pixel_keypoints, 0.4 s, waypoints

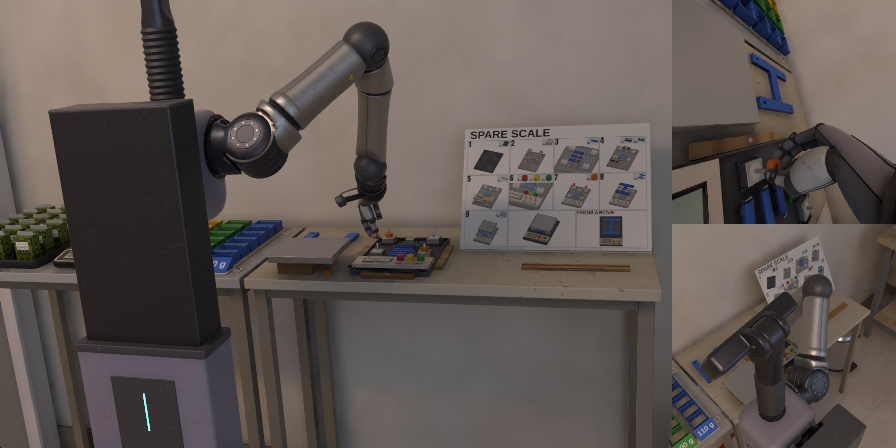R 88 20 1821, 27 92 28, -21 -23 95, 11, tips 13 28 104, 20 50 105, 5 52 105, -8 37 47. Base. Camera 550, -8 -96 -25

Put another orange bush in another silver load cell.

R525445501539518504538515498t500506498i499499500m500494498r500499501 B500500500
